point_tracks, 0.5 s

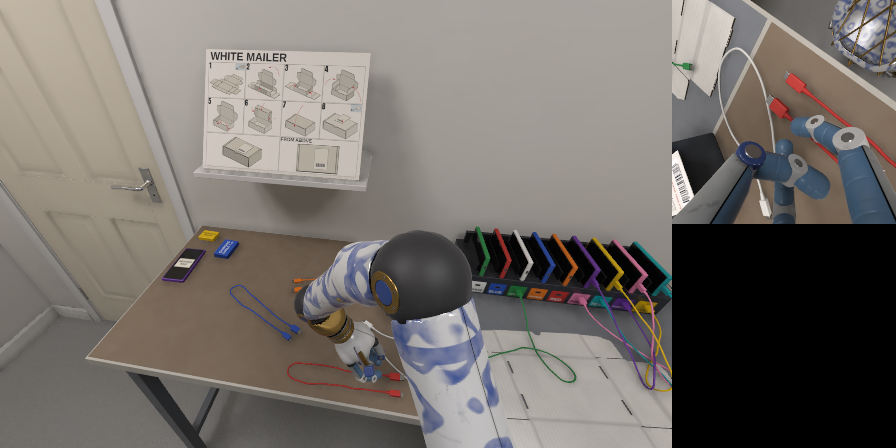R 101 326 694, 58 69 44, -81 41 42, 24, tips 0 28 103, 14 8 147, -13 8 147. Base. Camera 721, 0 -80 -60
0: (349.9, 337.6, 0.641)
1: (387.3, 362.7, 0.685)
2: (370.8, 366.8, 0.703)
3: (0.000, 0.028, 0.103)
4: (0.014, 0.008, 0.147)
5: (-0.013, 0.008, 0.147)
base: (0.000, 0.000, 0.000)

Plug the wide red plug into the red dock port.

0: (359.8, 345.2, 0.655)
1: (394.6, 370.6, 0.699)
2: (378.1, 374.0, 0.717)
3: (0.000, 0.028, 0.102)
